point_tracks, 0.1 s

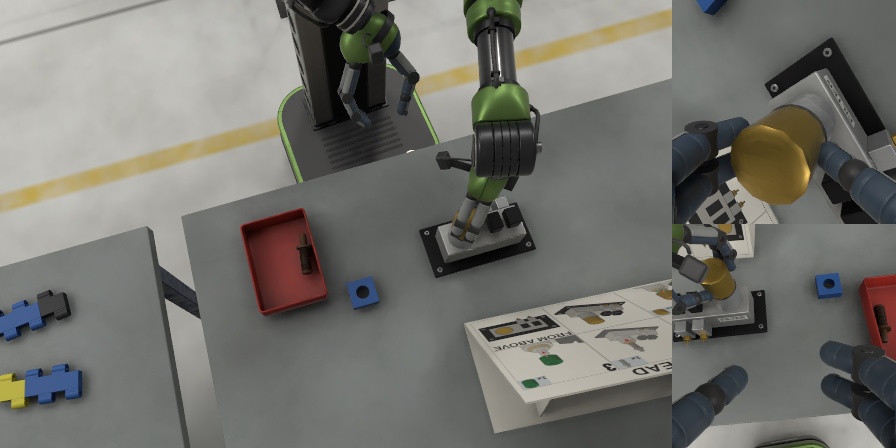R 74 -180 893, 21 82 53, -97 26 -2, 46, tips 0 -32 145, 12 31 147, -12 31 146. L 226 -6 955, -11 63 77, 40 -68 61, 41, tips 0 28 144, 12 -30 146, -12 -29 146. Base. Camera 1044, -6 -33 -94
0: (368.2, 35.3, 0.829)
1: (401.2, 105.3, 0.893)
2: (361.6, 115.7, 0.892)
3: (0.000, -0.032, 0.145)
4: (0.012, 0.031, 0.147)
5: (-0.012, 0.031, 0.146)
10: (489.6, 169.9, 0.862)
11: (471.7, 207.6, 0.973)
12: (462.7, 231.7, 0.936)
13: (0.000, 0.028, 0.144)
14: (0.012, -0.030, 0.146)
15: (-0.012, -0.029, 0.146)
base: (0.000, 0.000, 0.000)

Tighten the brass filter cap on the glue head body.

0: (368.1, 35.5, 0.829)
1: (401.1, 105.5, 0.893)
2: (361.6, 115.9, 0.892)
10: (505.6, 182.6, 0.854)
11: (478.5, 216.9, 0.964)
12: (458.8, 224.9, 0.943)
13: (0.000, -0.004, 0.131)
14: (0.012, -0.001, 0.137)
15: (-0.012, -0.002, 0.137)
